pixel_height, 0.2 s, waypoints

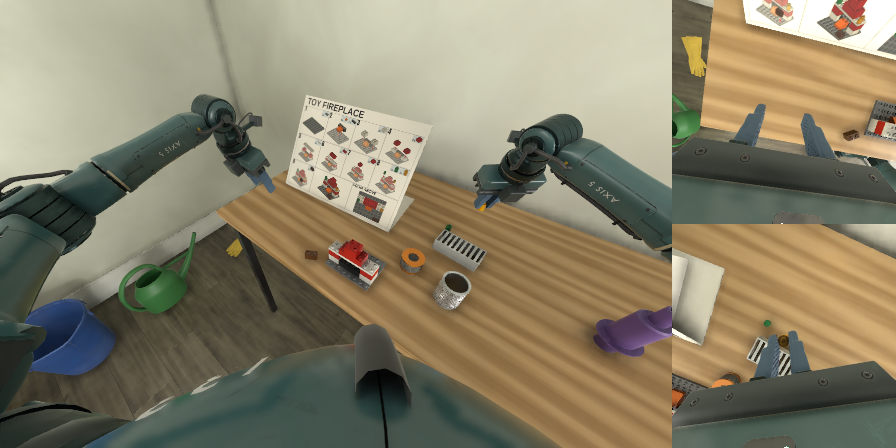R 363 364 436, 7 94 34, 100 -6 -5, 15. L -198 365 519, 19 95 24, 79 0 -61, 51. Base. Camera 500, 0 71 71, 100 0 0

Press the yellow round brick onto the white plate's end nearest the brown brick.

R444207136499472497485 L262182135501500501500 B500500500
